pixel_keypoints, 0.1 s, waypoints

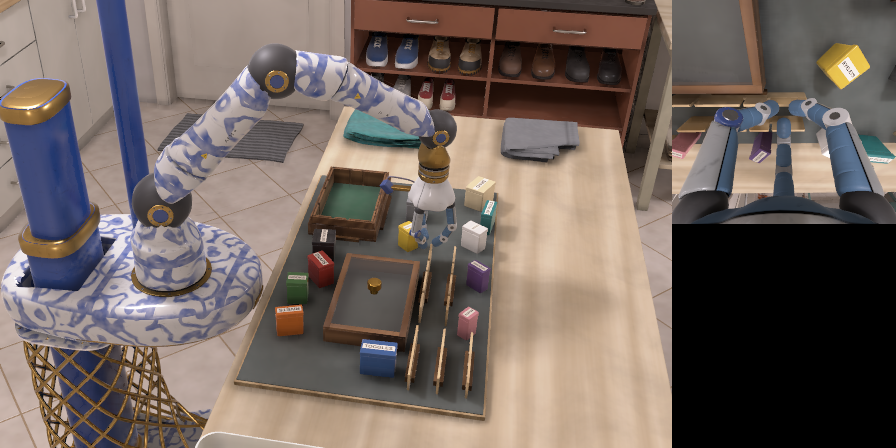R 189 30 1678, 0 83 56, 66 -42 63, 15, tips 0 -16 147, 13 7 147, -13 7 147. Base. Camera 1038, 0 -83 -55

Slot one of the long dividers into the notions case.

R594448501585529499596516502t500500500i501501500m499501500 B500500500
